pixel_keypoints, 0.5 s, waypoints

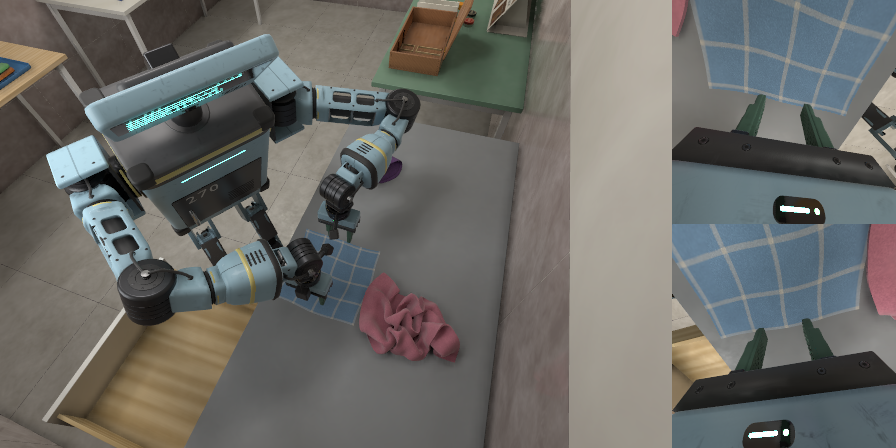R -64 197 977, 5 58 82, 93 28 -25, 50. L 13 34 1087, 4 57 82, -93 -28 24, 50. Base. Camera 1792, -4 -57 -82

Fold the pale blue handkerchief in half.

R472588543465609538487623538 L503494538494521535514531535 B500500500
